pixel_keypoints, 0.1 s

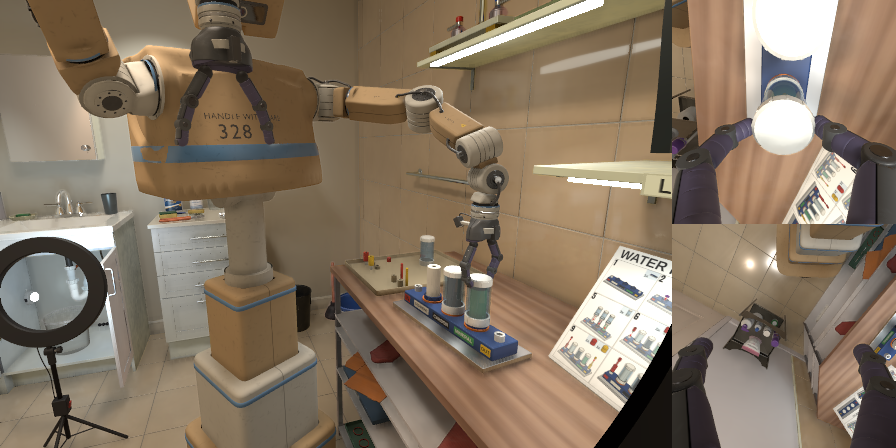R -165 -136 559, 2 98 22, 70 -17 69, 126, tips 0 -74 146, 0 74 147. L 337 129 846, 2 98 22, 87 -12 47, 48, tips 0 32 145, 0 -32 146. Base. Camera 1286, -2 -98 -22

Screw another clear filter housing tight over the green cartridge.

R386243500i500500500 L646506500653579482631581518t500466487i500548477 B500500500
